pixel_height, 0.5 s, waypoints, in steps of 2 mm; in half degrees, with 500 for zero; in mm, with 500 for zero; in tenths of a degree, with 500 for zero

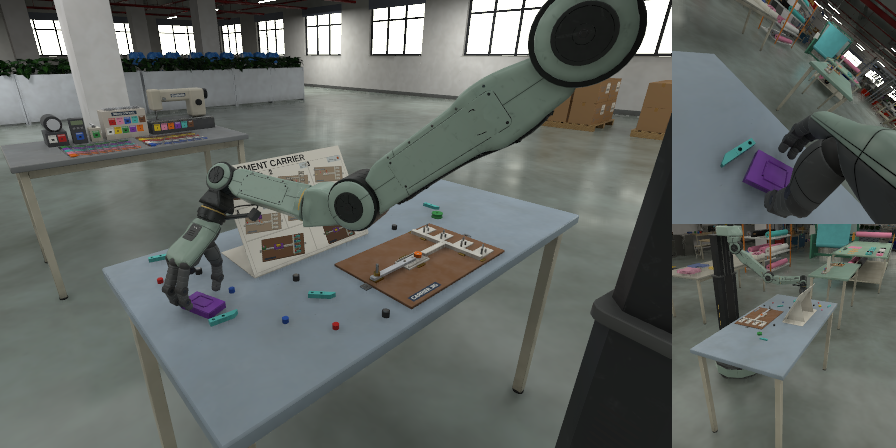R -308 496 758, 0 100 0, -58 0 -81, 63, tips 19 15 149, 31 97 150, 8 97 150, -13 50 74. Base. Camera 1387, 0 40 92, 100 0 0

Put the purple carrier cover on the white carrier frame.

R200291447500576500501t500500500i500500500m500500500r500498505 B500500500
